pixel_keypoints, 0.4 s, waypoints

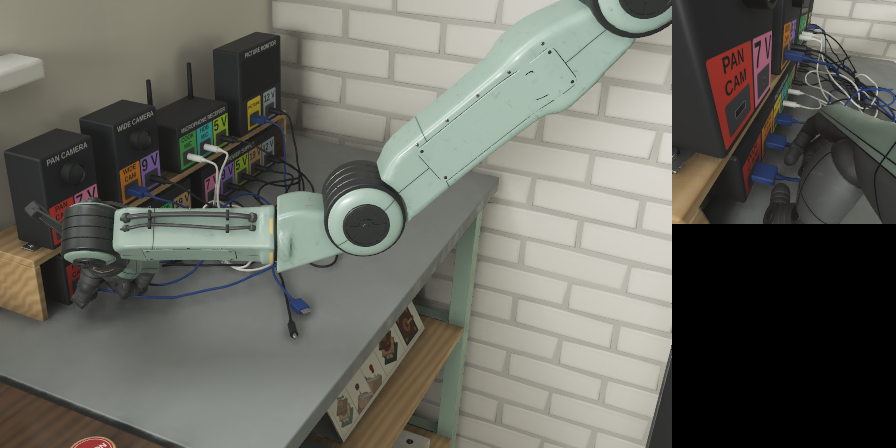R -362 107 1275, -45 66 60, 51 -37 78, 15, tips 23 33 129, 23 81 130, 8 52 88, -14 49 79. Base. Camera 707, 2 -89 -46

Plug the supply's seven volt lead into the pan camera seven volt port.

R310522483278604486292591483t499500500i499499500m500500501r500500500 B500500500
